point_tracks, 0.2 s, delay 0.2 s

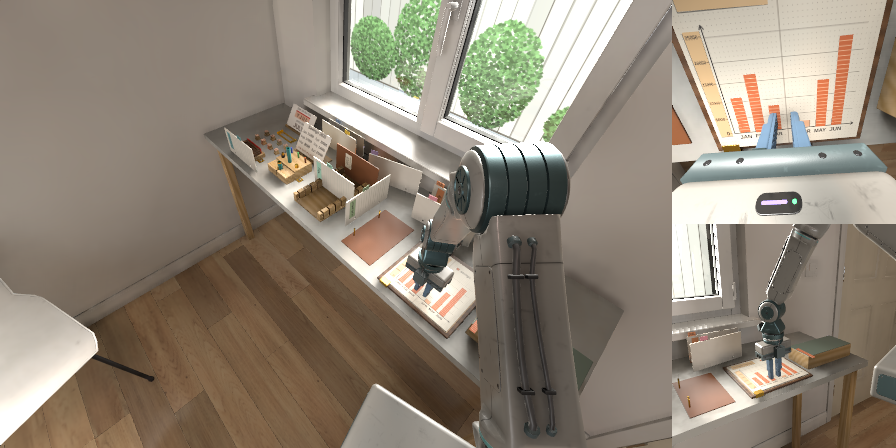R 240 181 853, 2 69 73, 67 53 -52, 18. Base. Camera 1541, 0 -67 -74
0: (429.9, 262.5, 0.766)
1: (415.7, 283.7, 0.863)
2: (427.0, 292.5, 0.843)
base: (0.000, 0.000, 0.000)

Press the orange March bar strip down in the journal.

0: (430.3, 261.8, 0.762)
1: (416.1, 283.4, 0.859)
2: (427.5, 292.2, 0.839)
